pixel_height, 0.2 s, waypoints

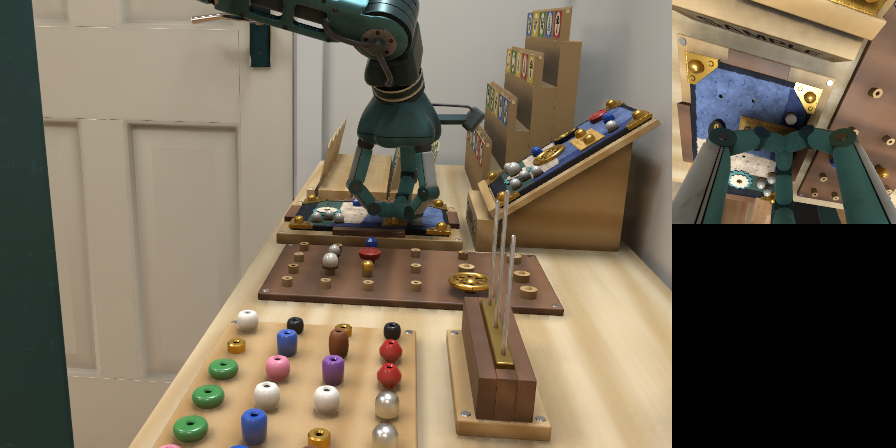R 77 228 840, 0 100 0, -36 0 -93, 0, tips 0 -6 135, 6 3 135, -6 3 135. Base. Camera 248, 0 27 96, 100 -2 0

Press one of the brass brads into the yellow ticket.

R392229005500499500532t500525476i469482460m530483461 B500500500
